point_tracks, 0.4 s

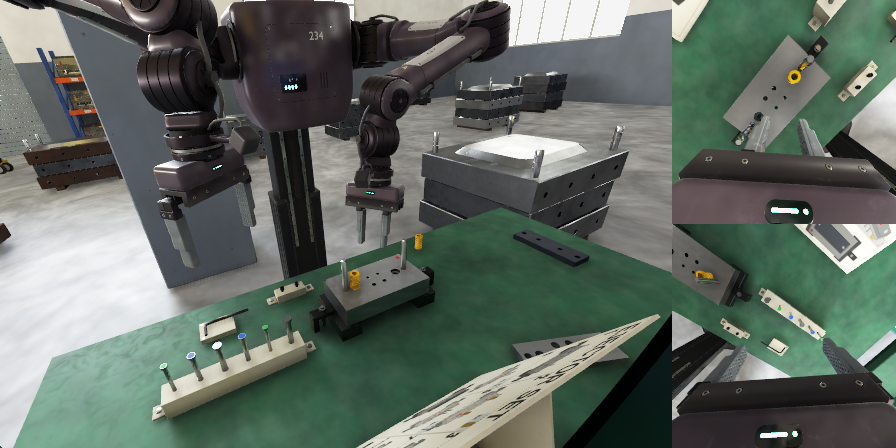R -167 18 452, 7 89 45, -41 44 -80, 110. L 78 33 659, -1 95 32, -88 -16 44, 40. Base. Camera 481, -7 -89 -45
0: (199.7, 154.9, 0.397)
1: (249.7, 216.7, 0.504)
2: (186.7, 259.1, 0.400)
10: (374.2, 183.1, 0.621)
11: (358.6, 235.9, 0.672)
12: (384.6, 240.9, 0.646)
base: (0.000, 0.000, 0.000)

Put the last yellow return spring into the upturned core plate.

0: (199.2, 155.3, 0.397)
1: (249.3, 217.0, 0.503)
2: (186.2, 259.4, 0.400)
10: (381.5, 179.1, 0.662)
11: (370.8, 232.5, 0.700)
12: (396.2, 229.1, 0.705)
